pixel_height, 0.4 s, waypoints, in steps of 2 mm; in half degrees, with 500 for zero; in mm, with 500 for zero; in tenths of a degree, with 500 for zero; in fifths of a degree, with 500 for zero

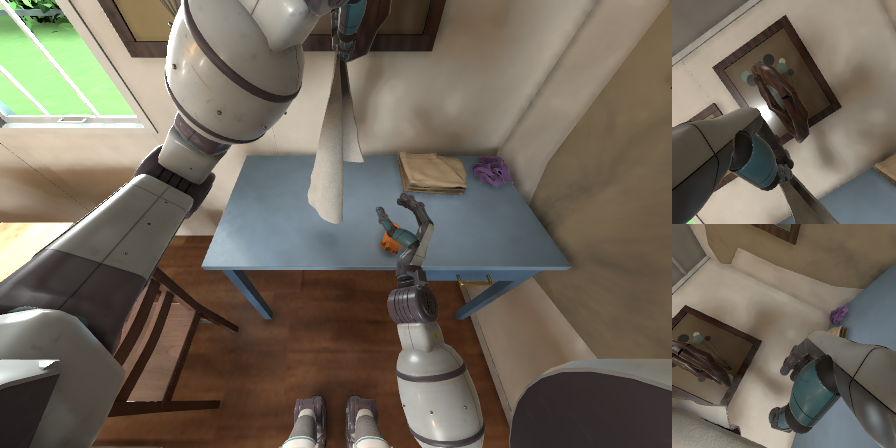R 154 446 407, -52 -17 84, 85 1 53, 59, tips 21 18 153, 30 97 155, 5 98 155. L 18 121 519, 3 85 53, -4 53 -85, 0, tips 20 -47 154, 30 -59 154, 5 -63 155. Base. Head 0 52. Camera 1543, 0 79 61, 100 0 0

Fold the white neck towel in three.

R392206548500500500499t500500500i500500500m500500500 L344042711t502489497i500505498m500505498 E501500
